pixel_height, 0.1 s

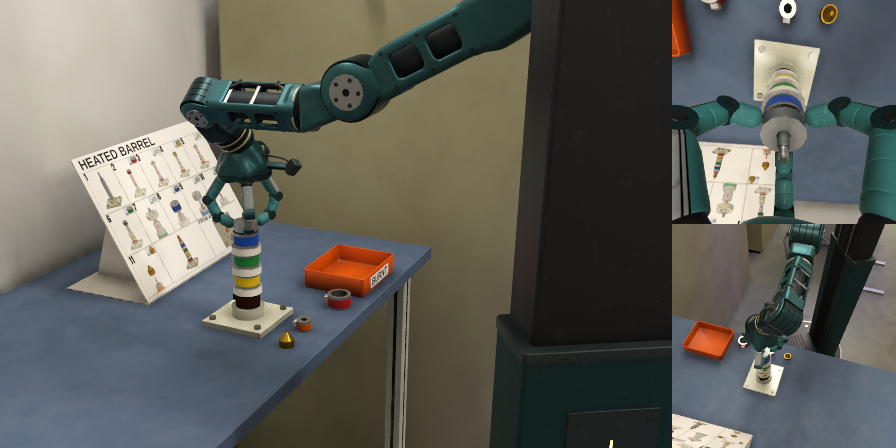R -155 480 1395, 0 100 0, -75 0 -67, 44, tips 0 -31 136, 26 15 136, -26 15 136. Base. Camera 652, 0 32 95, 100 0 0

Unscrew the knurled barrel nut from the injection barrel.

R245228173500499500498t500503500i499499500m502499500 B500500500
